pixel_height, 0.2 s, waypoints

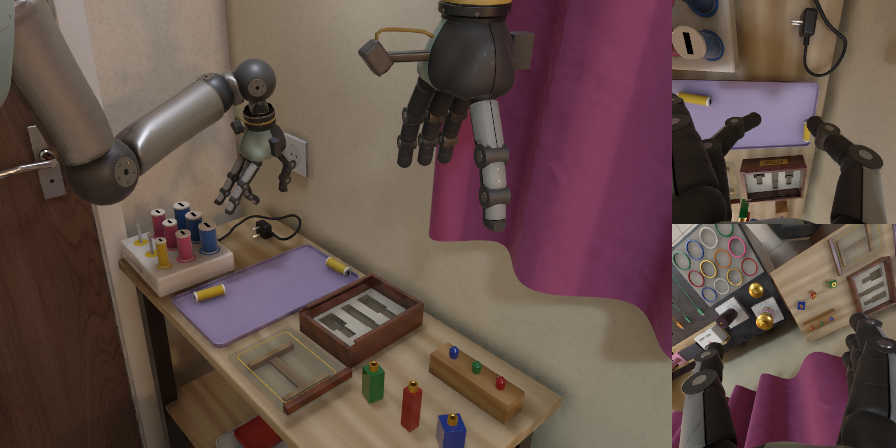R 115 222 512, 0 100 0, -27 0 96, 126, tips 0 -75 145, 23 74 147, 0 74 147, -23 74 147. L -134 497 1078, 5 99 13, 78 -11 61, 48, tips 0 34 145, 23 -100 131, 0 -32 147, -23 -103 129. Base. Camera 673, 0 47 88, 100 0 0

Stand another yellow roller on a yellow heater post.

R455177452500500500500i500500500m500500500r500500500 L323231092493498493501t500501500i500496496m500499500r500500500 B500501500
